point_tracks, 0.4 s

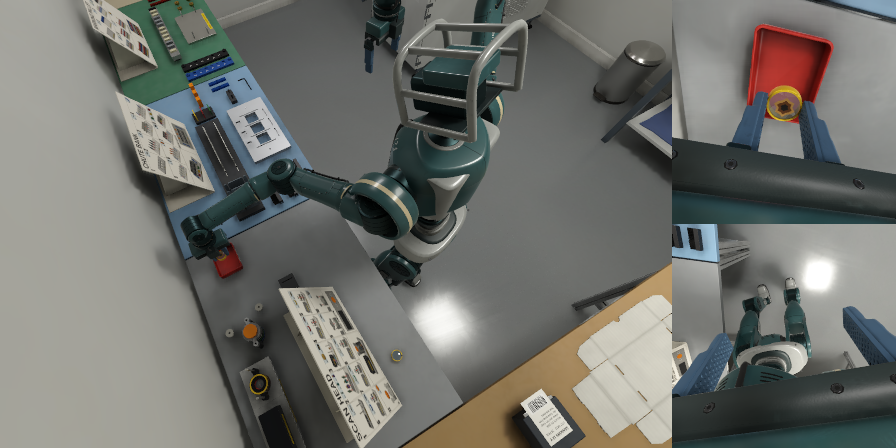R 132 -481 957, 4 44 90, 65 -69 31, 110. L -399 106 1149, 5 44 90, 88 -44 17, 33. Base. Camera 2004, -5 -44 -90
0: (384.9, 13.5, 0.850)
1: (367.0, 67.9, 0.937)
2: (394.7, 43.6, 0.977)
10: (205.5, 240.1, 1.041)
11: (226.4, 250.3, 1.153)
12: (212.0, 257.2, 1.145)
base: (0.000, 0.000, 0.000)

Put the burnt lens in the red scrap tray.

0: (384.9, 13.6, 0.850)
1: (367.1, 68.0, 0.937)
2: (394.7, 43.7, 0.977)
10: (207.5, 241.3, 1.059)
11: (227.3, 251.4, 1.171)
12: (214.2, 257.8, 1.163)
